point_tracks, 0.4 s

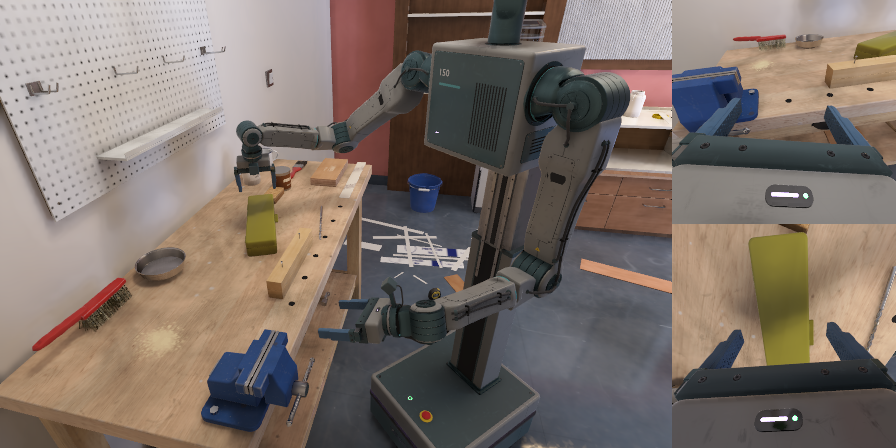R -285 -136 1406, 0 77 64, 99 -11 13, 110. L -3 213 877, -91 7 41, 37 -32 87, 110. Camera 737, -3 -87 -50
0: (251.8, 156.4, 1.329)
1: (238.0, 187.2, 1.397)
2: (274.4, 183.8, 1.415)
10: (384.9, 318.9, 0.828)
11: (344.0, 302.6, 0.934)
12: (322.4, 333.6, 0.821)

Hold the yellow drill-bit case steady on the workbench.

0: (251.8, 156.5, 1.328)
1: (238.0, 187.2, 1.397)
2: (274.4, 183.8, 1.414)
10: (375.4, 309.9, 0.849)
11: (339.5, 285.4, 0.955)
12: (314.1, 319.7, 0.855)
